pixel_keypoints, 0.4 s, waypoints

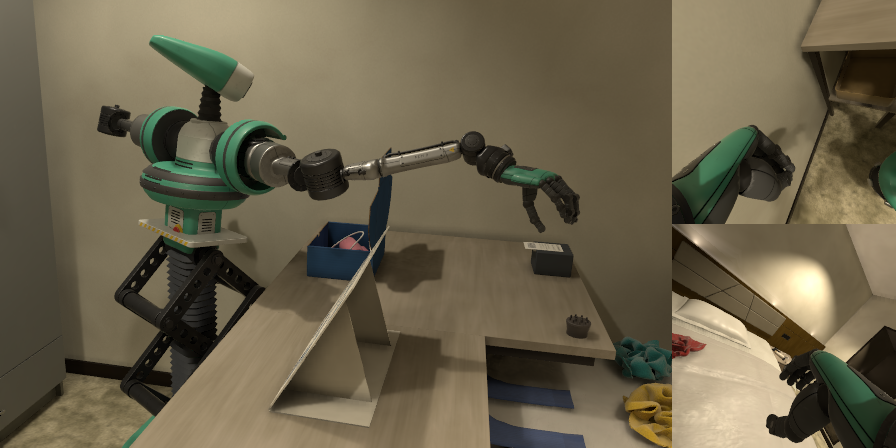R 435 -6 1265, 34 94 -4, 71 -28 -64, 50, tips 15 14 124, 21 79 126, 4 80 126, -13 80 121, -28 82 109. L -417 -82 2350, -24 97 5, -67 -13 -73, 0, tips 14 -42 123, 22 -51 126, 4 -50 126, -12 -51 122, -27 -53 109. Base. Camera 1462, 3 -96 -27

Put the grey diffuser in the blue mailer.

R696410500701502500734487500t500499500i500501499r500500500l500500500 L394418500t502498500i499502499m500501500 B523493604
